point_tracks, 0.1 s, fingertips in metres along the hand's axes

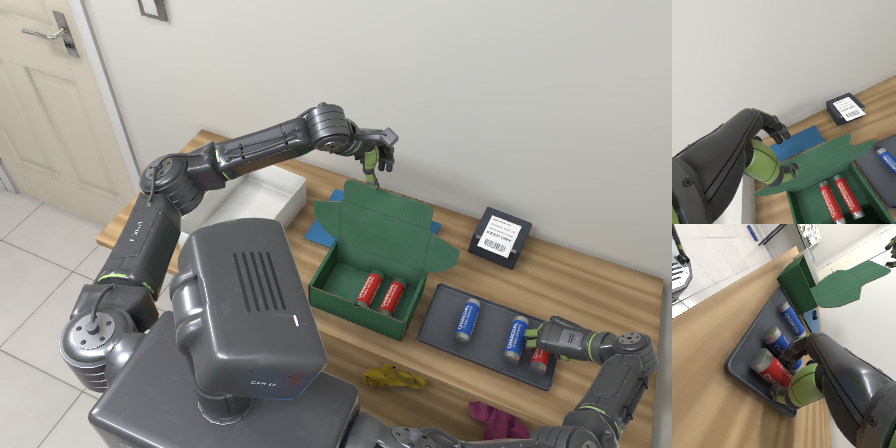R 452 273 1218, 2 33 94, -90 -41 16, 31, tips 15 23 125, 24 69 126, 6 69 126, -10 40 66, -21 39 60. L 89 -100 1129, 24 69 68, -41 71 -57, 39, tips 15 -20 124, 24 -74 125, 6 -74 125, -10 -40 66, -21 -39 59. Base. Camera 1114, 2 -66 -75
0: (561.5, 340.9, 1.105)
1: (552.9, 353.2, 1.214)
2: (530.5, 342.9, 1.223)
3 thumb: (0.015, 0.023, 0.125)
4 index: (0.024, 0.069, 0.126)
5 middle: (0.006, 0.069, 0.126)
6 ring: (-0.010, 0.040, 0.066)
7 little: (-0.021, 0.039, 0.060)
10: (367.1, 125.6, 1.047)
11: (373.7, 183.3, 1.112)
12: (384.3, 164.1, 1.146)
13 thumb: (0.015, -0.020, 0.124)
14 index: (0.024, -0.074, 0.125)
15 middle: (0.006, -0.074, 0.125)
16 ring: (-0.010, -0.040, 0.066)
17 little: (-0.021, -0.039, 0.059)
base: (0.000, 0.000, 0.000)

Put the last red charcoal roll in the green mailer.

0: (561.6, 341.0, 1.105)
1: (549.3, 351.7, 1.216)
2: (534.1, 344.6, 1.221)
3 thumb: (0.016, 0.034, 0.122)
4 index: (0.024, 0.063, 0.124)
5 middle: (0.006, 0.064, 0.123)
6 ring: (-0.010, 0.040, 0.063)
7 little: (-0.021, 0.039, 0.058)
10: (367.2, 125.7, 1.047)
11: (373.8, 183.3, 1.112)
12: (384.4, 164.2, 1.146)
13 thumb: (0.015, -0.020, 0.125)
14 index: (0.024, -0.073, 0.125)
15 middle: (0.006, -0.073, 0.125)
